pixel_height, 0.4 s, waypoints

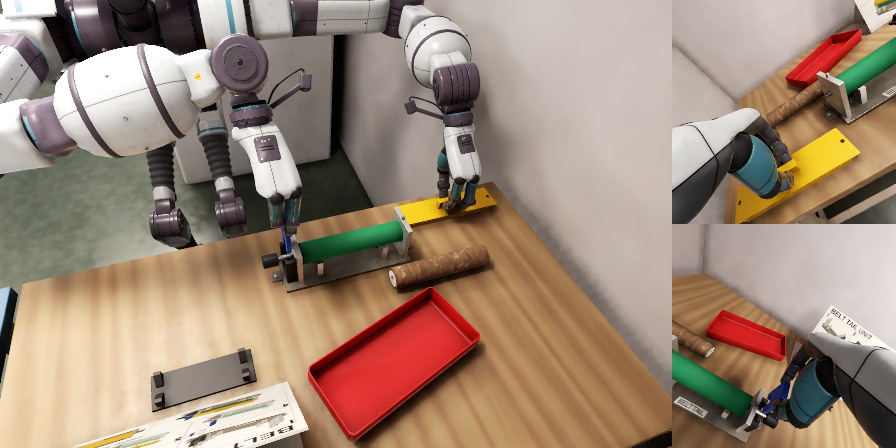R -72 538 483, 1 100 -1, 32 -1 -95, 14, tips 22 33 153, 24 80 155, 9 55 80. L 283 676 681, 0 100 -1, -30 1 95, 12, tips 22 -40 153, 30 -72 155, 6 -72 155. Base. Camera 717, 3 75 66, 100 -3 0

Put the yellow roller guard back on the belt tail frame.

R283221160501500501486t501511497i501489498m500500500 L447198040500500500488t500494498i500504499m500502500 B500500500
